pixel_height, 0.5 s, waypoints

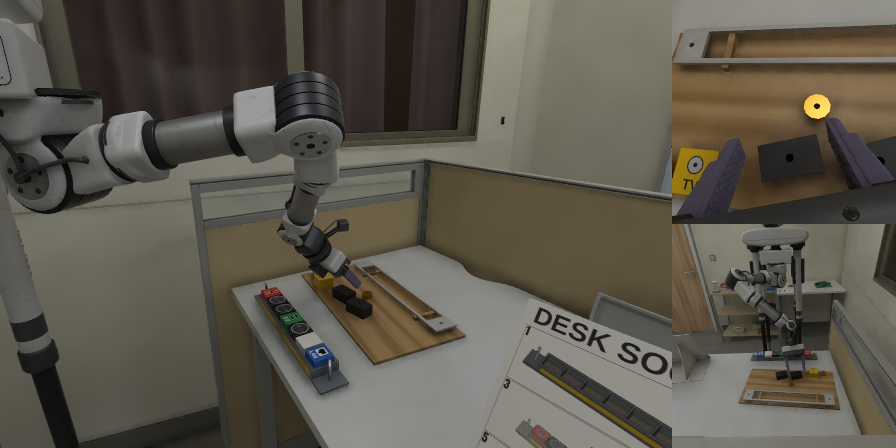R 21 412 866, 50 75 43, 64 1 -77, 70. Base. Camera 480, 0 29 96, 100 1 0

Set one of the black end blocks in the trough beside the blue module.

R343286043500500500494
